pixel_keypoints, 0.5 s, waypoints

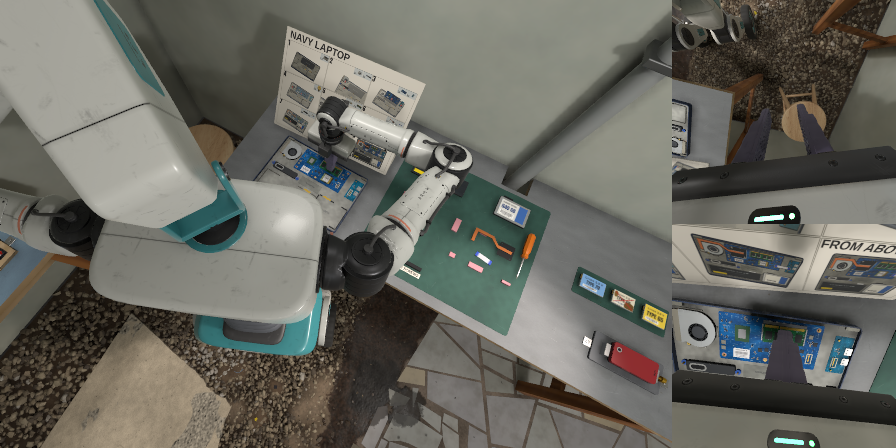R -16 -184 1024, -3 32 95, 85 50 -15, 0. L -559 -224 827, -2 32 95, -99 -12 2, 42. Base. Camera 940, 3 -32 -95

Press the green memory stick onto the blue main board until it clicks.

R494385511489412510498419509 L250322500 B500500500
